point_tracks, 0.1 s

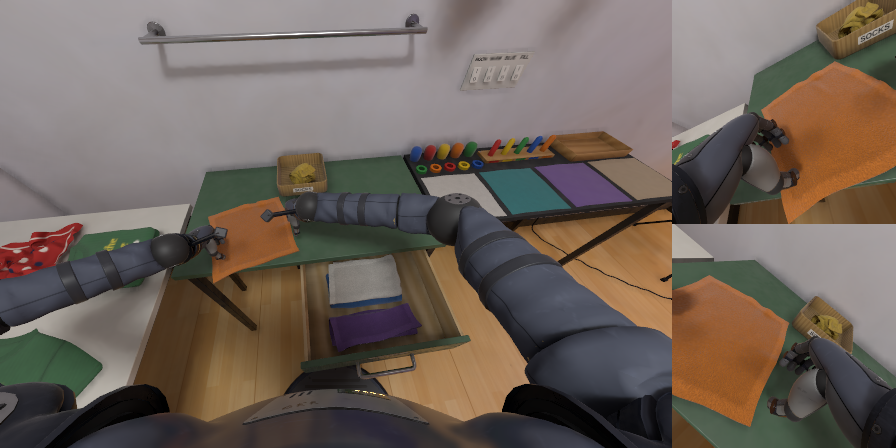R -142 4 745, -14 63 77, -36 -75 55, 50, tips 15 14 124, 21 79 126, 4 79 125, -12 79 121, -27 82 110. L -357 78 696, 11 54 83, 37 76 -54, 42, tips 16 -20 124, 21 -75 125, 4 -78 125, -13 -80 122, -27 -82 109. Base. Head 0 52. Camera 1457, 0 -62 -79
0: (292.4, 198.7, 0.653)
1: (295.2, 232.5, 0.726)
2: (289.8, 216.5, 0.764)
3: (0.015, 0.014, 0.124)
4: (0.021, 0.079, 0.126)
5: (0.004, 0.079, 0.125)
6: (-0.012, 0.079, 0.121)
7: (-0.027, 0.082, 0.110)
10: (195.5, 227.9, 0.596)
11: (220.8, 256.4, 0.679)
12: (219.0, 240.2, 0.712)
13: (0.016, -0.020, 0.124)
14: (0.021, -0.075, 0.125)
15: (0.004, -0.078, 0.125)
16: (-0.013, -0.080, 0.122)
17: (-0.027, -0.082, 0.109)
base: (0.000, 0.000, 0.000)
head: (-0.001, 0.907)

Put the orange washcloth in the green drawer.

0: (284.0, 200.2, 0.669)
1: (288.0, 233.0, 0.742)
2: (282.5, 217.4, 0.780)
4: (0.021, 0.080, 0.126)
6: (-0.012, 0.080, 0.121)
10: (192.9, 228.3, 0.609)
11: (218.4, 257.2, 0.690)
12: (216.2, 239.4, 0.728)
13: (0.015, -0.014, 0.124)
14: (0.021, -0.079, 0.125)
15: (0.004, -0.079, 0.125)
head: (0.001, 0.907)
